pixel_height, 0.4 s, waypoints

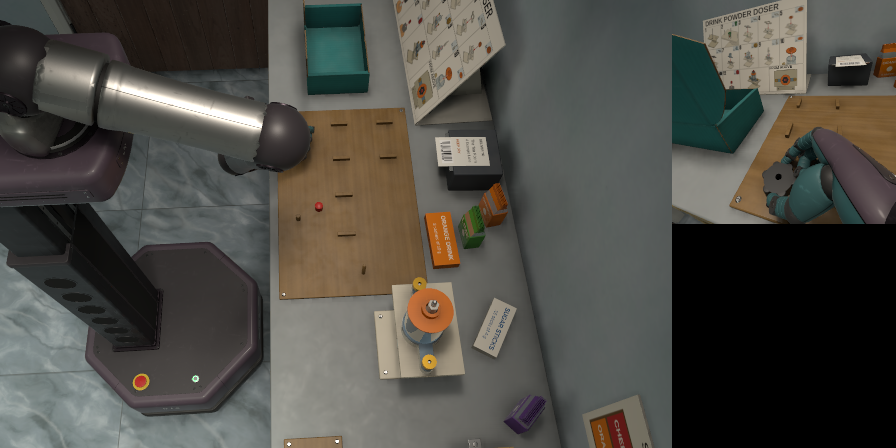R -81 1147 805, -3 71 71, 100 -1 5, 24, tips 15 20 124, 15 74 125, 6 44 74, -10 40 66, -22 39 60. Base. Camera 1163, 1 90 44, 100 -1 0

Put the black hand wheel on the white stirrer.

R294124034500500500484t501516497i501484497m500500495r500500495l501501496 B500500500
